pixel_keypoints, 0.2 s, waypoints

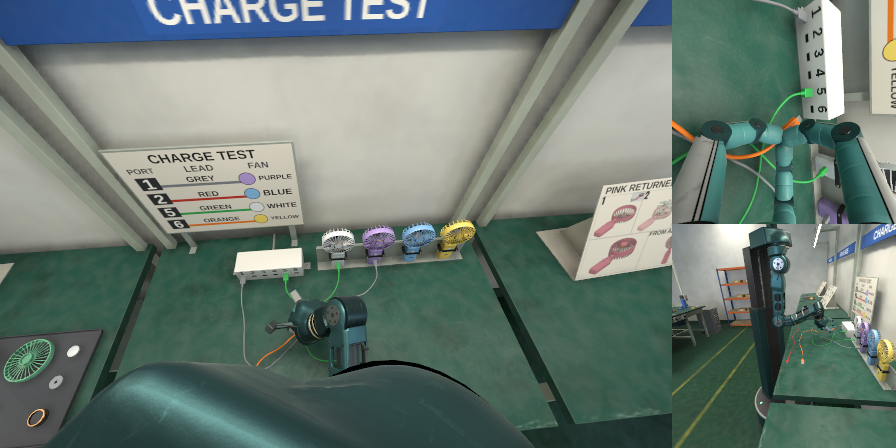R -101 214 727, -37 -9 92, 50 -86 11, 1, tips 0 -10 137, 5 3 135, -9 5 137. Base. Head 34 52. Camera 764, 0 -62 -78

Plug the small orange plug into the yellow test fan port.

R492635525479606525481601522t500514490i485491486m517490484 B500500500
